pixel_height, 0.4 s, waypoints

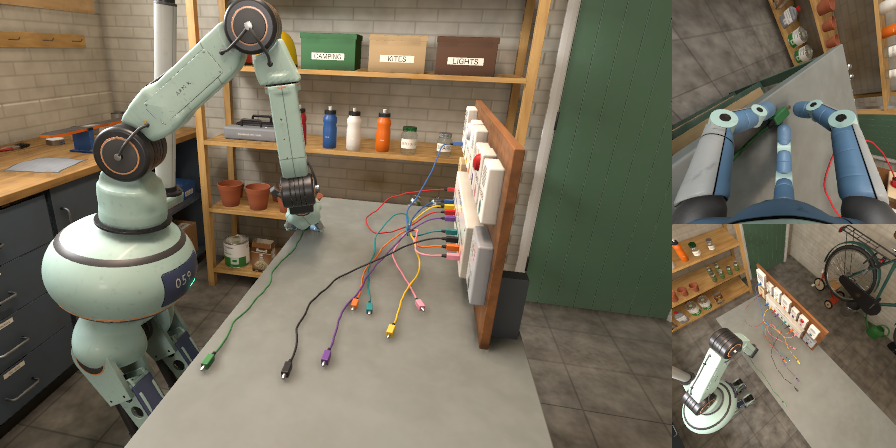R -68 457 1171, 3 62 79, 89 -38 26, 25, tips 0 -20 147, 18 10 147, -18 10 147. Base. Camera 477, 1 36 93, 100 -3 0

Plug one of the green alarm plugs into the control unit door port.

R306223018500500500488t500507500i494496500m506496500 B500500500
